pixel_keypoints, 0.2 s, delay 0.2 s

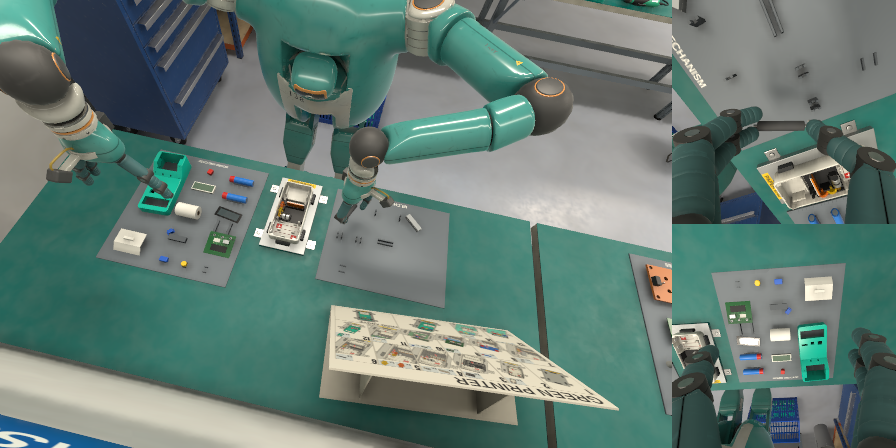R -388 -76 601, -8 46 89, -97 -23 4, 126, tips 0 -75 146, 12 74 147, -12 74 147. L 40 -33 793, -8 45 89, -63 67 -40, 45, tips 0 31 145, 12 -29 145, -12 -33 146. Base. Camera 761, 8 -46 -89

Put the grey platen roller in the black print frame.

R253371499329451499255425499t500500500i500500500m500500500 L488424508473470516496462499t500498499i500500500m500504499 B500500500
